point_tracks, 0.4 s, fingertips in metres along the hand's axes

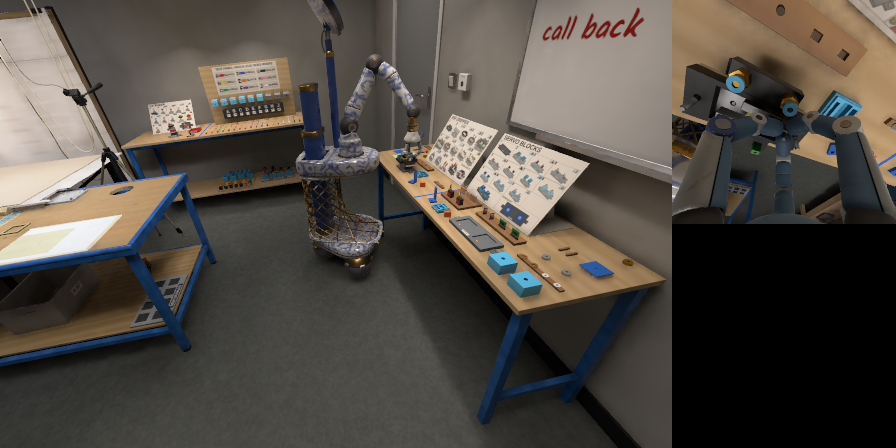R 441 -392 1673, 7 88 48, 13 47 -88, 6, tips 0 -10 133, 10 5 133, -11 5 134. Base. Camera 1392, -9 -84 -53
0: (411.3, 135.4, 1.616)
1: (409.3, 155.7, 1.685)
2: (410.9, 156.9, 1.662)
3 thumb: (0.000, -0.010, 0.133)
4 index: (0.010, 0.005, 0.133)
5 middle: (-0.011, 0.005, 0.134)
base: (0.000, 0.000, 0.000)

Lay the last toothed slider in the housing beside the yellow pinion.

0: (411.4, 136.1, 1.615)
1: (409.5, 156.3, 1.684)
2: (410.7, 157.3, 1.666)
3 thumb: (0.000, -0.004, 0.128)
4 index: (0.000, 0.000, 0.126)
5 middle: (0.001, 0.001, 0.126)
